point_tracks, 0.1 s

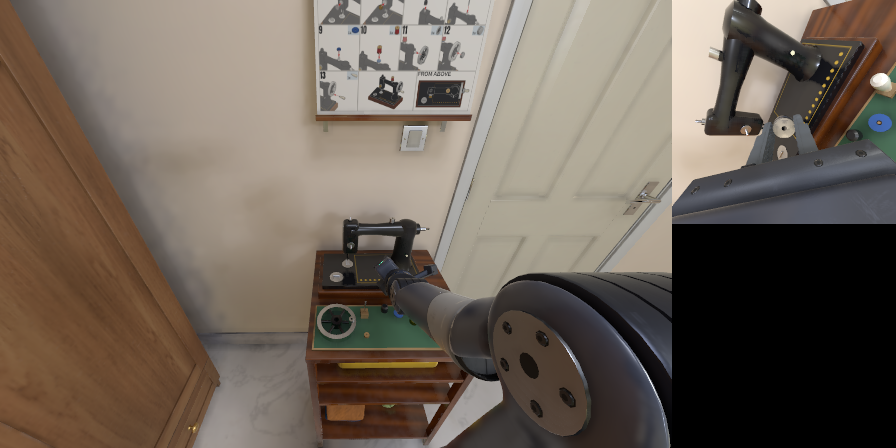R 151 138 675, 0 -3 100, 64 77 3, 29. Base. Head 0 32. Camera 644, 0 -85 -53
0: (396.1, 280.3, 0.555)
1: (379.9, 262.6, 0.674)
2: (390.2, 275.0, 0.675)
base: (0.000, 0.000, 0.000)
head: (0.001, 0.558)

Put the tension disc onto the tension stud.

0: (387.5, 283.4, 0.564)
1: (374.2, 259.7, 0.677)
2: (379.8, 270.3, 0.685)
